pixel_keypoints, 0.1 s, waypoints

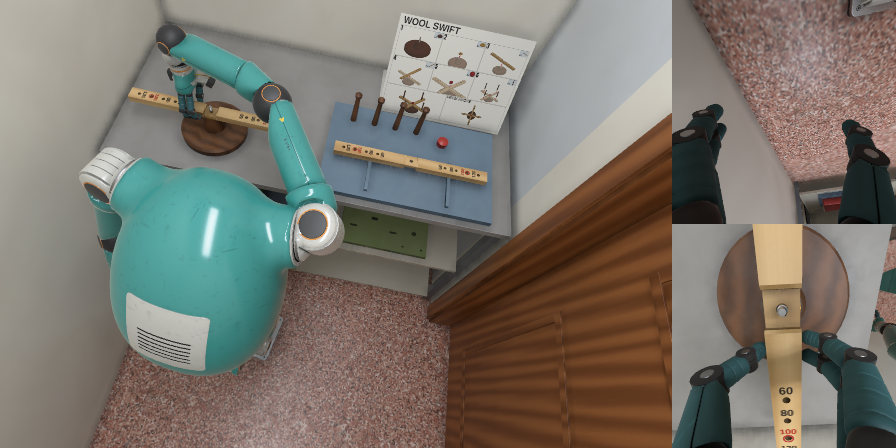R -409 -343 1208, -4 45 89, -18 88 -45, 36, tips 0 -27 145, 12 26 147, -12 26 147. L -713 423 1537, -17 64 75, 89 42 -16, 126, tips 0 75 145, 12 -74 147, -12 -74 147. Base. Camera 1873, 11 -43 -90

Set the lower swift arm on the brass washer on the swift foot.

R350277497365310502357340493t500485500i500514500m500513500 L304644500 B500500500
